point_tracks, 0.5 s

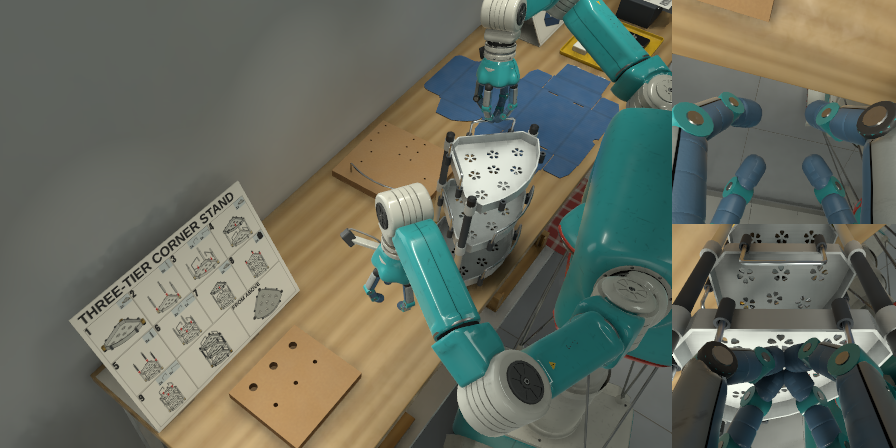R 324 -220 1385, 4 84 54, 79 31 -53, 3, tips 0 -8 120, 8 0 121, 0 8 121, -8 0 121. L 101 115 1150, 0 64 77, -38 -71 59, 39, tips 0 26 123, 27 0 123, 0 -26 123, -26 0 123. Camera 1268, 0 -63 -77
0: (498.2, 59.1, 1.320)
1: (487.9, 114.6, 1.391)
2: (498.0, 117.0, 1.379)
3: (0.000, -0.008, 0.120)
4: (0.008, 0.000, 0.121)
5: (0.000, 0.008, 0.121)
6: (-0.008, 0.000, 0.121)
10: (398.7, 247.6, 1.058)
11: (386.6, 277.3, 1.168)
12: (401.4, 304.1, 1.133)
13: (0.000, 0.026, 0.123)
14: (0.027, 0.000, 0.123)
15: (0.000, -0.026, 0.123)
16: (-0.026, 0.000, 0.123)

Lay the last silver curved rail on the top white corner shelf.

0: (498.3, 59.1, 1.320)
1: (483.0, 113.4, 1.397)
2: (503.2, 118.3, 1.373)
3: (0.000, -0.019, 0.123)
4: (0.020, 0.000, 0.124)
5: (0.000, 0.019, 0.124)
6: (-0.019, 0.000, 0.123)
10: (398.7, 247.6, 1.058)
11: (386.6, 277.2, 1.168)
12: (401.4, 304.1, 1.133)
15: (0.000, -0.027, 0.123)
16: (-0.027, 0.000, 0.123)
